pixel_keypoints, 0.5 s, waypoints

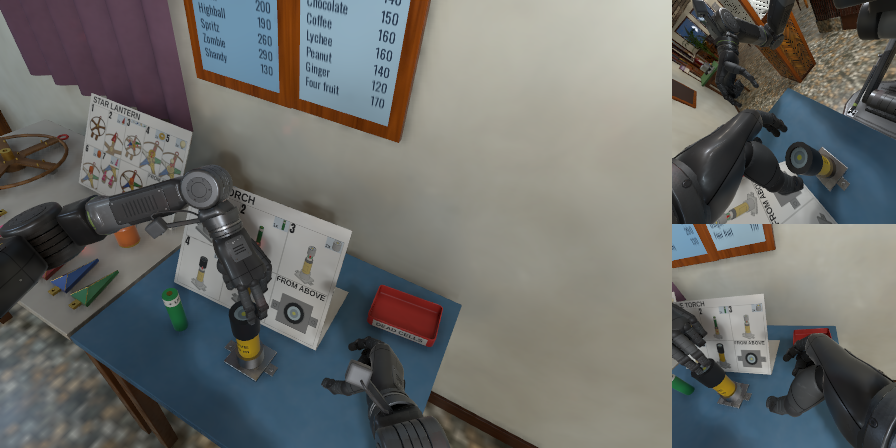R 11 230 622, -64 23 74, 56 -53 64, 41, tips 15 8 124, 15 85 126, 6 43 74, -10 40 66, -21 39 59. L -176 143 713, -8 74 67, -65 -55 52, 76, tips 15 -2 125, 24 -92 126, 6 -92 125, -10 -40 66, -21 -39 60. Base. Camera 819, 7 -74 -67

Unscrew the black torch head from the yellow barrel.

R561714499496728502516689497t500500500i500500500m500500500l500500500 L399547498414584509396641487t500499500i500499500m500500500r500500499l501500500 B500500500
